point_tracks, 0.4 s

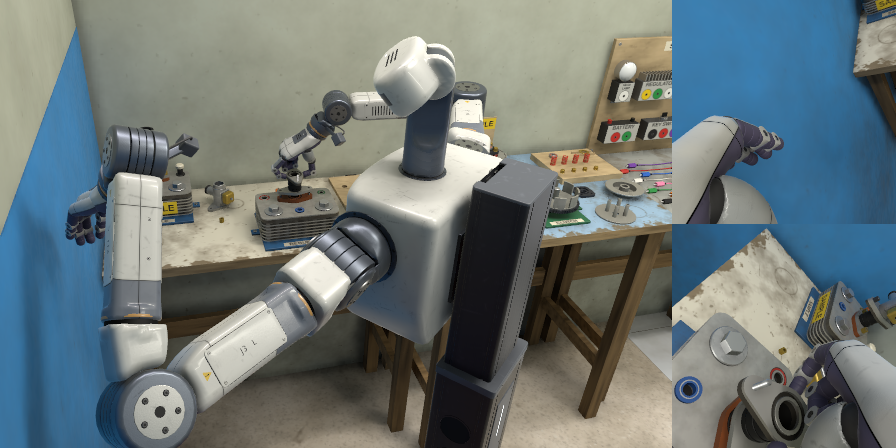R -109 -119 1621, -7 76 65, -97 11 -23, 24, tips 16 20 107, 17 74 107, 7 45 63, -10 43 56, -22 42 51. L -339 35 964, -3 85 52, 79 34 -51, 96, tips 15 12 123, 21 -106 124, 4 -106 125, -13 -107 122, -28 -104 102. Base. Camera 879, 3 -86 -52
0: (294.7, 138.8, 1.543)
1: (301.7, 176.8, 1.626)
2: (285.1, 178.3, 1.616)
3: (0.016, 0.020, 0.107)
4: (0.017, 0.074, 0.107)
5: (0.007, 0.045, 0.063)
6: (-0.010, 0.043, 0.056)
7: (-0.022, 0.042, 0.051)
10: (105.2, 176.7, 0.901)
11: (141.1, 259.2, 0.934)
12: (95.4, 232.5, 0.993)
13: (0.015, 0.012, 0.123)
14: (0.021, -0.106, 0.124)
15: (0.004, -0.106, 0.125)
16: (-0.013, -0.107, 0.122)
17: (-0.028, -0.104, 0.102)
base: (0.000, 0.000, 0.000)

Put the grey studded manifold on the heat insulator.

0: (294.8, 142.5, 1.548)
1: (298.9, 180.5, 1.629)
2: (288.1, 181.5, 1.622)
3: (0.017, 0.031, 0.104)
4: (0.019, 0.062, 0.103)
6: (-0.010, 0.042, 0.057)
7: (-0.021, 0.042, 0.051)
10: (105.1, 176.8, 0.901)
11: (141.1, 259.2, 0.934)
12: (95.4, 232.5, 0.993)
